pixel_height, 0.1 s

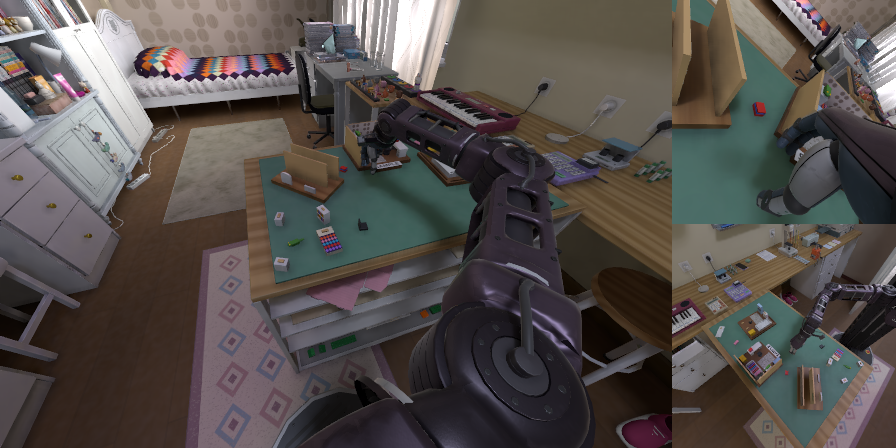R 102 376 611, 2 100 0, -24 1 97, 48, tips 12 9 104, 20 69 106, 5 70 105, -9 34 55, -18 33 50. Base. Head -38 46. Camera 468, 0 72 69, 100 0 0

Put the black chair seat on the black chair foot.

R368167093500501500496t500504500i500498500m500498500r500500500l500500500 B500500500
